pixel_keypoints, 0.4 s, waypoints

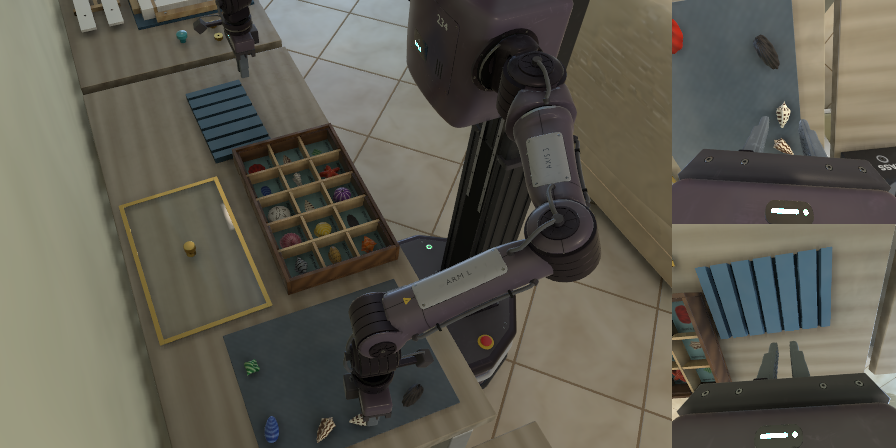R -232 -385 1659, 0 62 78, -37 -73 58, 16. L 58 323 1180, 0 62 79, 16 78 -61, 43. Base. Camera 1198, 0 -62 -79

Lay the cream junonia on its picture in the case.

R402208500 L531743539 B500500500
